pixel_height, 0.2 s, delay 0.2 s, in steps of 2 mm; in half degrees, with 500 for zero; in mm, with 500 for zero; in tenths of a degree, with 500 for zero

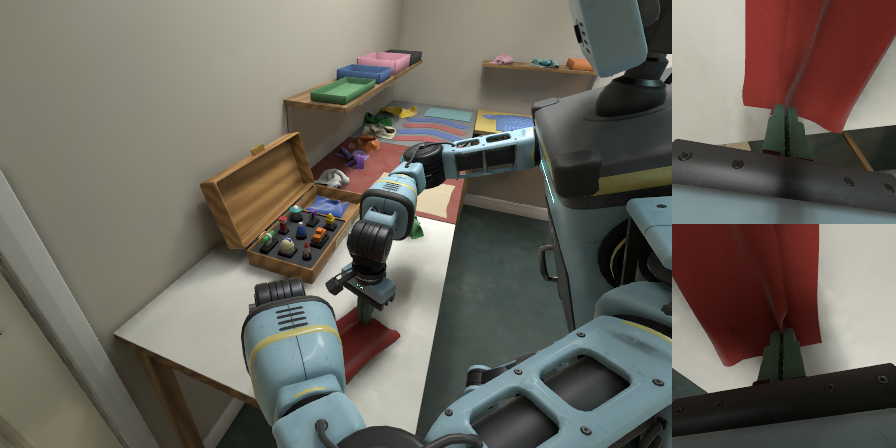R 80 578 508, 1 100 -1, -72 2 70, 2. L -73 577 344, 0 100 -1, 73 0 -69, 2. Base. Camera 1374, 1 55 84, 100 -3 0

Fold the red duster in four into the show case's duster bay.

R362314397500500500526 L285381399500500500525 B500500500
